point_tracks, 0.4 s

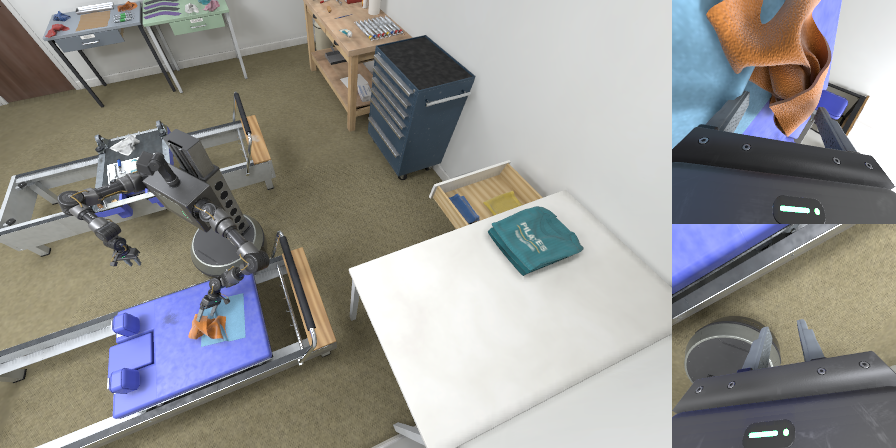R -1163 229 1620, -5 64 77, -99 9 -14, 37. L -731 518 1570, -39 92 10, -29 -2 -96, 92. Base. Camera 2081, -2 -54 -84
0: (122.9, 250.9, 1.528)
1: (139.3, 262.0, 1.623)
2: (128.6, 263.1, 1.616)
10: (212.0, 296.2, 1.558)
11: (197.1, 318.4, 1.517)
12: (211.7, 312.5, 1.624)
base: (0.000, 0.000, 0.000)

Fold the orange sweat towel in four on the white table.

0: (122.9, 250.8, 1.528)
1: (139.3, 262.0, 1.624)
2: (128.6, 263.1, 1.616)
10: (210.8, 297.8, 1.554)
11: (195.8, 320.0, 1.512)
12: (210.6, 314.0, 1.619)
